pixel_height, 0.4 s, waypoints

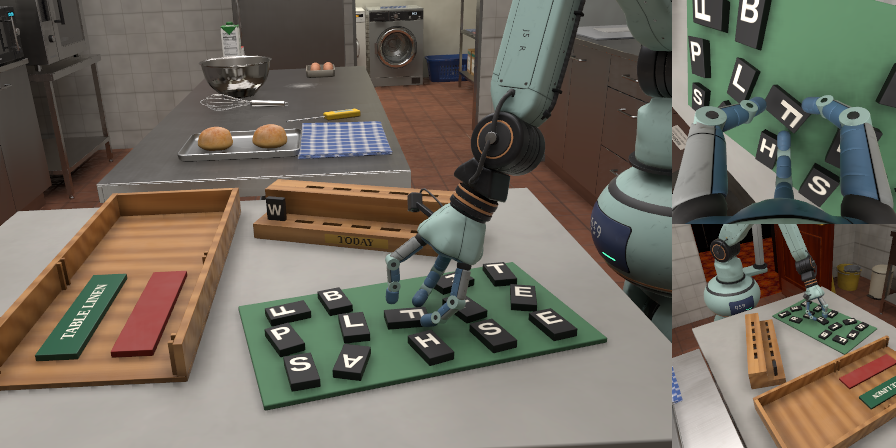R 91 443 794, -48 88 -5, 87 48 8, 47, tips 0 -31 147, 27 16 146, -28 16 146. Base. Camera 481, -2 37 93, 100 4 0

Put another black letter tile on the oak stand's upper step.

R413308027500500500500t500500500i500500500m500500500 B500500500
